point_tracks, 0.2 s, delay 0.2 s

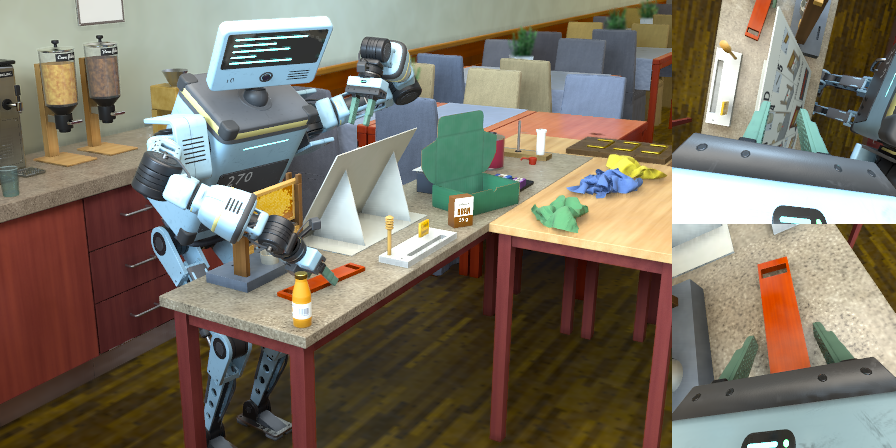R -39 130 2117, 48 51 71, 74 19 -64, 77. L 66 -292 2385, -23 97 -5, -83 -17 53, 38. Base. Camera 791, -1 -95 -31
0: (294.8, 251.7, 2.031)
1: (305.5, 270.6, 2.148)
2: (333.8, 279.7, 2.086)
10: (367.8, 78.6, 2.391)
11: (349.6, 118.5, 2.401)
12: (367.0, 120.6, 2.370)
base: (0.000, 0.000, 0.000)

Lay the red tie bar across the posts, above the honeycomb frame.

0: (295.4, 253.3, 2.033)
1: (311.0, 273.8, 2.138)
2: (329.0, 279.6, 2.099)
10: (367.9, 78.6, 2.391)
11: (349.7, 118.5, 2.401)
12: (367.0, 120.6, 2.370)
